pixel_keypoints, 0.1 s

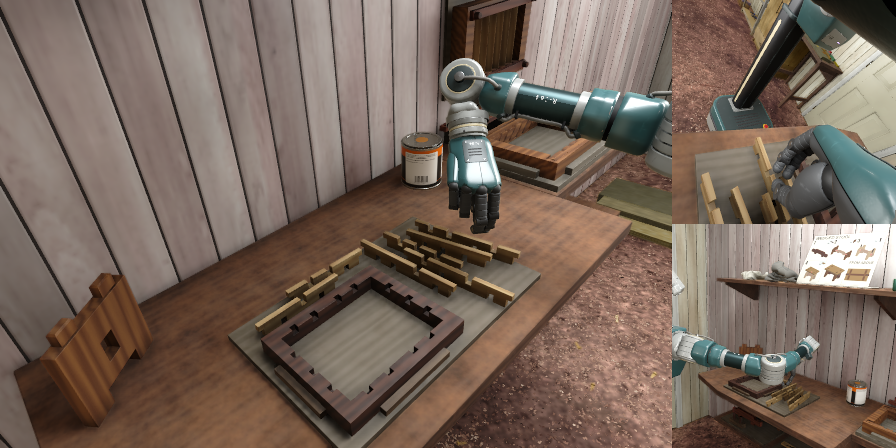R 235 -3 738, 8 85 52, -4 53 -85, 6, tips 16 37 122, 23 58 124, 6 58 124, -10 41 63, -21 39 57. Base. Camera 544, -9 -83 -55

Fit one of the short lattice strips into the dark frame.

R640397509631489514640505503t499493502i500505501m500504502r500500502l500500502 B500500500
